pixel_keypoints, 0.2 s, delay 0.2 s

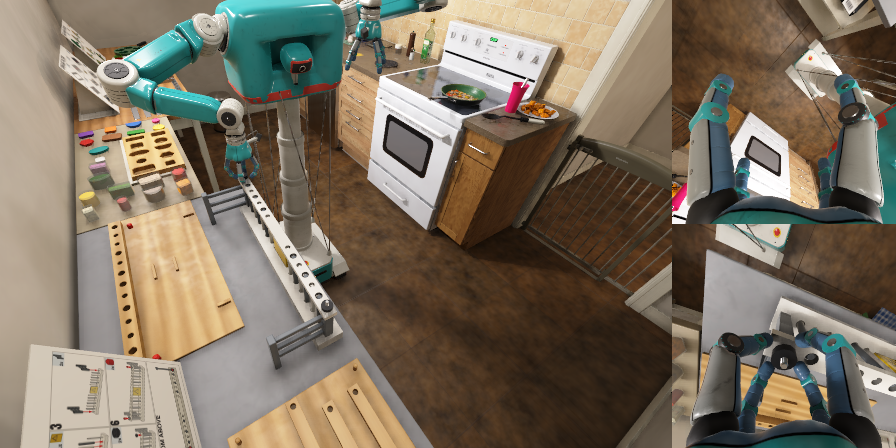R -311 -163 1039, -3 73 68, 14 68 -72, 37, tips 0 -25 123, 25 0 123, 0 25 123, -25 0 123. L 100 -532 1023, -3 72 69, -85 35 -39, 126, tips 0 73 123, 73 0 123, 0 -73 123, -73 0 123. Base. Camera 764, 3 -72 -69

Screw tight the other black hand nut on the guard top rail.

R401378499402423488413430511t500500500i500500500m500500500r500500500 L532197500511265500546255500 B500500500
